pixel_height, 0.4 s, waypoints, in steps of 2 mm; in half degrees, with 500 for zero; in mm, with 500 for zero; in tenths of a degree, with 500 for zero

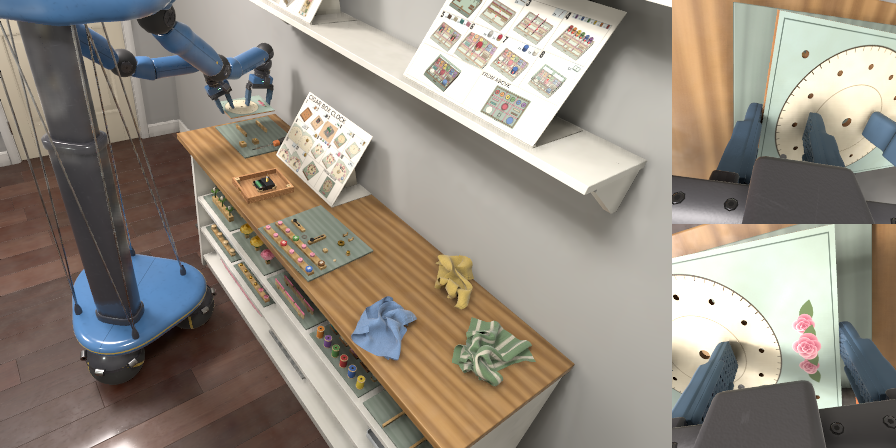R -260 928 2026, -12 99 -7, 84 14 53, 89. L -384 930 1948, 29 94 18, 80 -34 50, 38. Base. Camera 1862, 6 61 79, 100 -10 0

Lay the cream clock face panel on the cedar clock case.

R239105462499526502499 L206107463500526500499 B500500500
